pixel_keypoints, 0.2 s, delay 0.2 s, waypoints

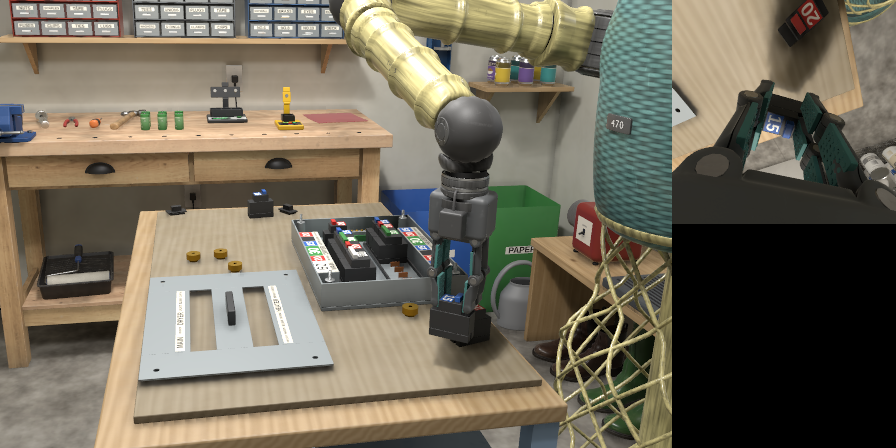R 171 95 1015, -1 95 31, 87 16 -46, 33. Base. Camera 528, 2 -95 -31

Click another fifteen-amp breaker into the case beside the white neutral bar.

R626444501606562498634570503 B500500500
